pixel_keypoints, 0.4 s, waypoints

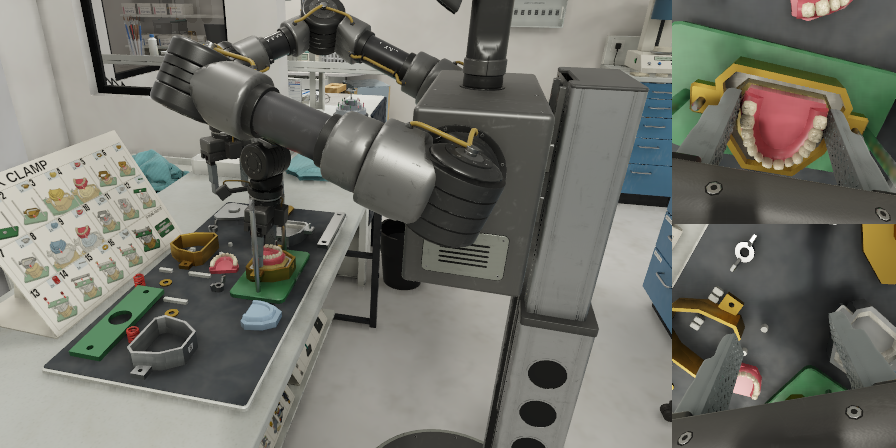R -253 -93 1176, 0 90 43, 77 -27 57, 67. L -151 60 1036, -8 89 45, 23 -42 88, 63. Base. Camera 1386, 0 -90 -43

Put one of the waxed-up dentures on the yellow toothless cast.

R390368500370450489418432510 L429464501436525506420557494 B500500499
